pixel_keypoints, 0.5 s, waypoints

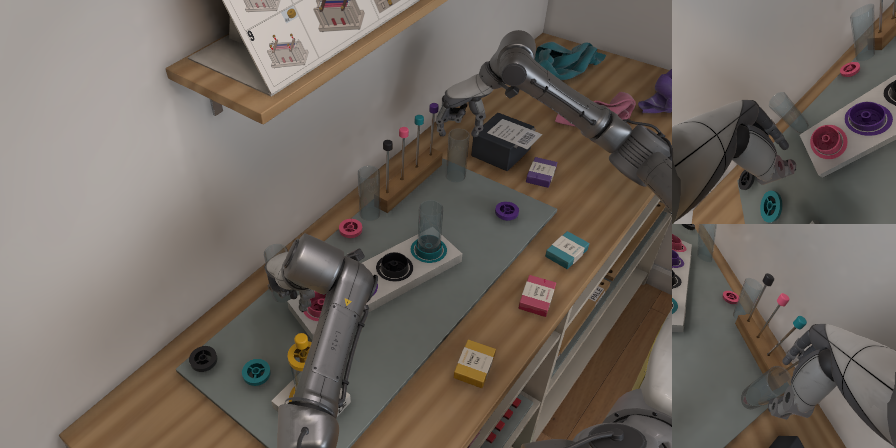R 291 -220 1550, 6 72 70, -98 -8 16, 38, tips 12 13 134, 16 88 136, 7 47 80, -11 43 71. L -72 141 1229, 6 72 69, 56 55 -62, 9, tips 16 -33 134, 17 -68 136, 7 -47 81, -11 -44 71. Base. Camera 1084, -6 -72 -69

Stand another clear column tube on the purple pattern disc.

R624304506631369506609367505t500504500i500490500m500500500r500500500 L454545500464616501458604499t500500500i500501500m500501500r500500500 B500500500
